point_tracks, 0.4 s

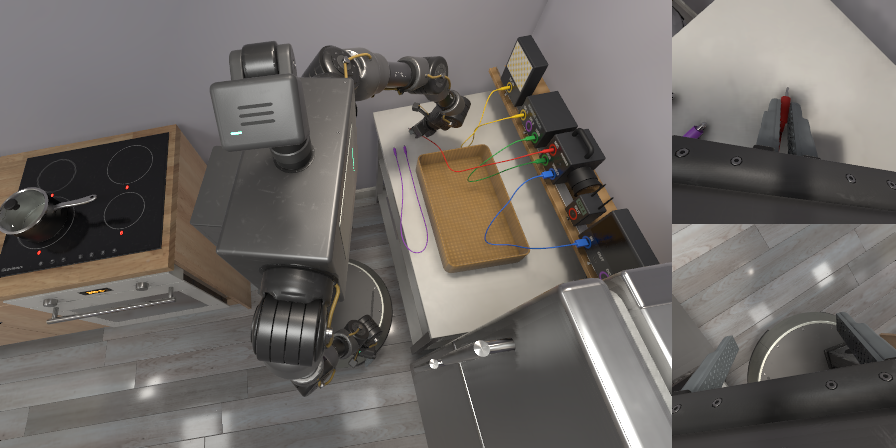R 54 488 1260, -23 71 67, -96 -26 -5, 110. L 322 -389 1443, -29 -4 96, 77 -61 20, 10. Base. Camera 1968, -9 -42 -90
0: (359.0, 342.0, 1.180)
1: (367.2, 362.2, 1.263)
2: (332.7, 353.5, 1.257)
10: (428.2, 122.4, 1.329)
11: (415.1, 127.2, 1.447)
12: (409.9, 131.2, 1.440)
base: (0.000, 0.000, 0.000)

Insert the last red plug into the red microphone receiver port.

0: (359.1, 341.8, 1.180)
1: (367.2, 362.1, 1.263)
2: (332.7, 353.3, 1.256)
10: (429.4, 116.5, 1.301)
11: (415.0, 122.6, 1.418)
12: (411.5, 125.5, 1.414)
